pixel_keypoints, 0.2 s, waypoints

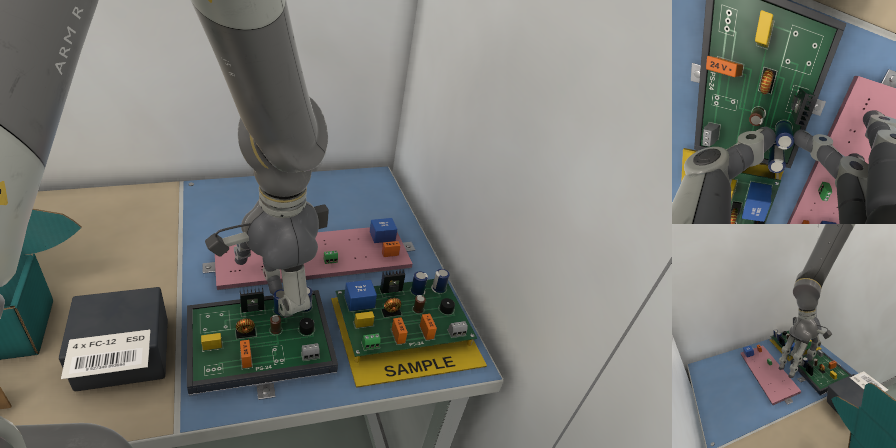R -82 105 779, -8 75 66, -43 -62 65, 21, tips 0 -23 176, 30 100 175, 0 22 178, -30 94 177. Base. Camera 633, 6 -78 -63

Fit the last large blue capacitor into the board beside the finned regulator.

R446507492451612491439580495t500498500i500500500m500501500r500500500 B500500500
